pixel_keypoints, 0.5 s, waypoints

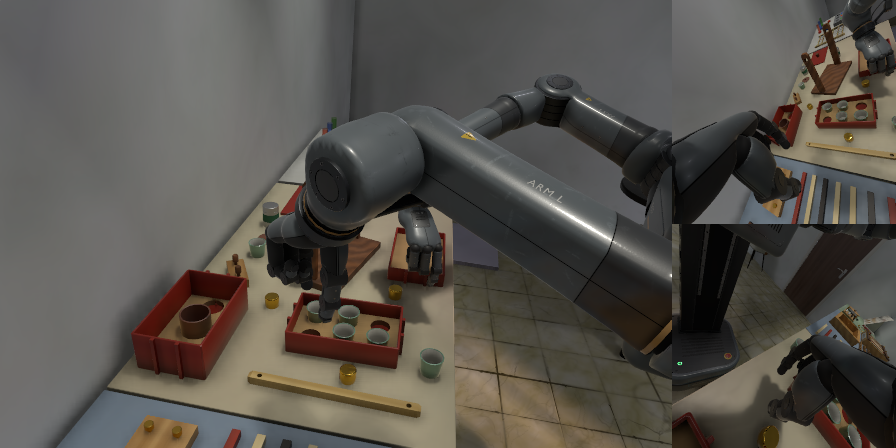R 179 101 1008, -4 89 46, 16 46 -87, 23, tips 17 19 124, 26 74 125, 6 44 75, -13 40 67. L -28 81 563, -3 89 46, 53 41 -74, 28, tips 17 -15 124, 26 -77 125, 6 -44 75, -13 -40 66. Base. Camera 636, 4 -89 -46

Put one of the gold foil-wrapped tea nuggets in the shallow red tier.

R563507548556571548559590544t500499500i500501500m500500500r500500500 L477462500485617503466588497t500500500i500501500m500500500r500500500
